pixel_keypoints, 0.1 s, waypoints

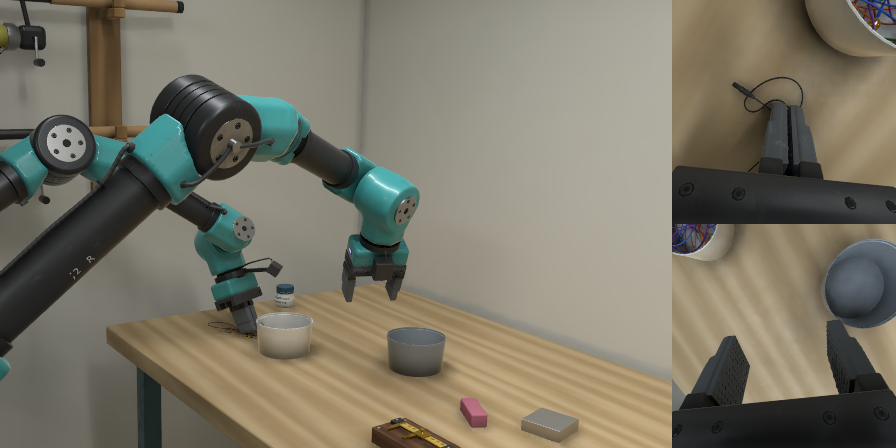R 59 114 1404, -14 82 56, 97 -1 26, 70. L -181 211 1662, 33 94 -3, -48 14 -87, 1. Camera 521, 3 -98 -17

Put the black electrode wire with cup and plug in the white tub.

R544513500 L393570500408653498416649501
